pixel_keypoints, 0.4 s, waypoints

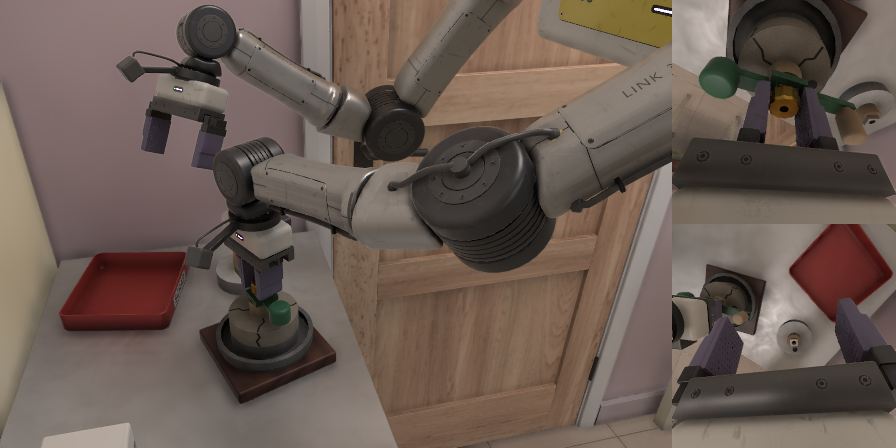R -230 -105 823, -26 96 11, -83 -28 48, 94. L -106 81 801, 1 86 51, -66 -38 64, 28. Base. Camera 611, 0 -86 -51

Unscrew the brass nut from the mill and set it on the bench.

R362270500 L418473499410584479440582520 B500500500
